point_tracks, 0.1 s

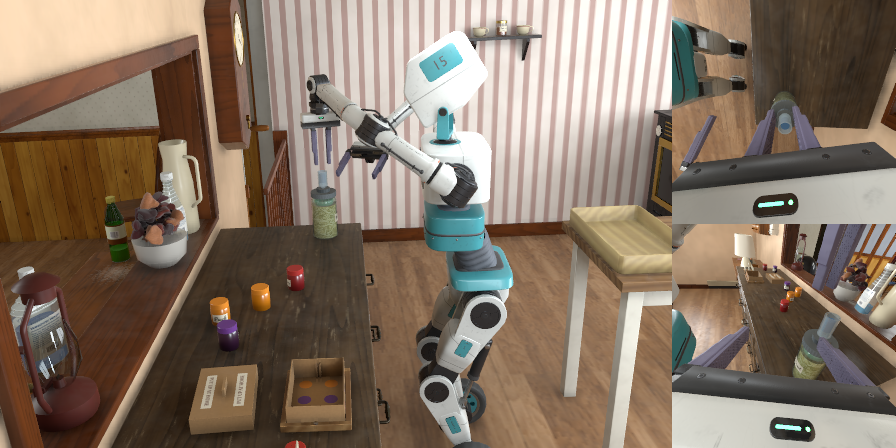R 73 -181 2252, -36 66 -66, -91 -10 40, 128. L -47 -218 2156, 5 94 35, -98 11 -16, 32. Base. Camera 837, -5 -94 -35
0: (366.3, 152.9, 2.331)
1: (374.6, 173.9, 2.222)
2: (336.5, 171.1, 2.281)
10: (319.5, 125.0, 2.115)
11: (313.9, 160.3, 2.152)
12: (328.9, 158.9, 2.161)
base: (0.000, 0.000, 0.000)

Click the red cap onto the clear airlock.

0: (366.4, 152.9, 2.330)
1: (374.7, 173.9, 2.222)
2: (336.6, 171.1, 2.281)
10: (319.6, 125.0, 2.113)
11: (313.9, 160.3, 2.151)
12: (328.9, 159.0, 2.159)
base: (-0.013, -0.001, 0.082)
